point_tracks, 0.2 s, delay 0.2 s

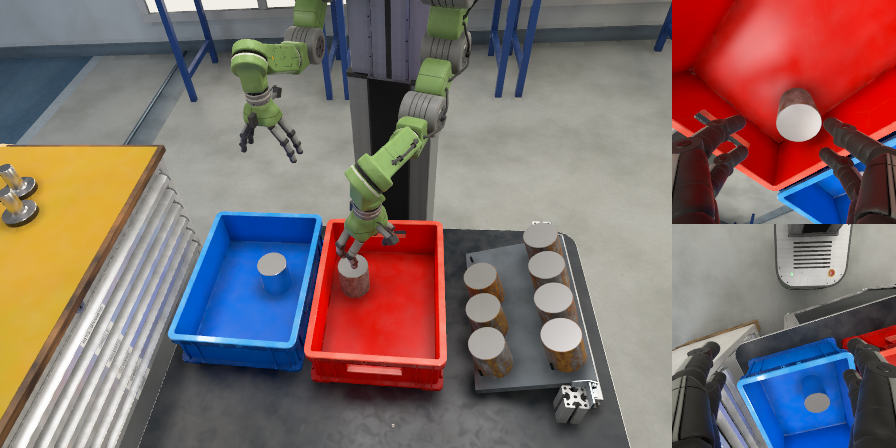R -169 -196 1294, 10 68 73, 91 23 -34, 126, tips 18 -74 147, 18 74 147, -18 74 147, -18 -74 147. L 68 55 1159, 2 57 82, -77 53 -35, 79, tips 19 48 146, 18 -47 147, -18 -47 147, -18 48 147. Base. Camera 1798, -10 -68 -73
0: (260.7, 108.9, 1.207)
1: (246.3, 142.8, 1.319)
2: (294.9, 152.9, 1.270)
3: (0.018, -0.074, 0.147)
4: (0.018, 0.074, 0.147)
5: (-0.018, 0.074, 0.147)
6: (-0.018, -0.074, 0.147)
10: (365.5, 216.7, 1.060)
11: (347.7, 258.2, 1.142)
12: (379.6, 234.9, 1.177)
13: (0.019, 0.048, 0.146)
14: (0.018, -0.047, 0.147)
15: (-0.018, -0.047, 0.147)
16: (-0.018, 0.048, 0.147)
base: (0.000, 0.000, 0.000)

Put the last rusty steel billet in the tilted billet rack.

0: (260.6, 108.9, 1.207)
1: (246.2, 142.9, 1.319)
2: (294.8, 152.9, 1.270)
10: (355.1, 220.0, 1.080)
11: (336.2, 261.6, 1.156)
12: (364.9, 236.9, 1.200)
15: (-0.018, -0.048, 0.147)
